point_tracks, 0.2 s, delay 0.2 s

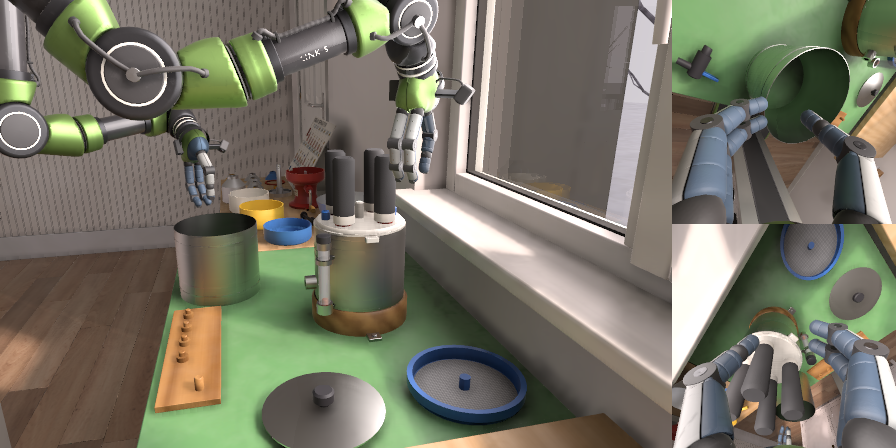R 125 -88 774, 1 95 30, -52 26 -81, 55, tips 0 -37 146, 12 36 147, -12 35 147. L -288 -61 1090, 26 96 -9, 53 -22 -82, 36, tips 0 27 146, 12 -26 147, -12 -26 147. Base. Camera 452, -1 -96 -29
0: (417.7, 87.5, 0.738)
1: (423.3, 162.9, 0.804)
2: (404.8, 170.8, 0.743)
3: (0.000, -0.037, 0.146)
4: (0.012, 0.036, 0.147)
5: (-0.012, 0.035, 0.147)
10: (192.5, 143.8, 1.101)
11: (209.1, 191.9, 1.067)
12: (201.2, 198.5, 1.114)
13: (0.000, 0.027, 0.146)
14: (0.012, -0.026, 0.147)
15: (-0.012, -0.026, 0.147)
base: (0.000, 0.000, 0.000)

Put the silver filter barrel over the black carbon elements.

0: (396.3, 120.1, 0.684)
1: (407.1, 198.5, 0.747)
2: (380.6, 209.4, 0.690)
4: (0.012, 0.035, 0.147)
10: (181.5, 151.2, 1.106)
11: (200.1, 197.6, 1.070)
12: (192.6, 205.2, 1.115)
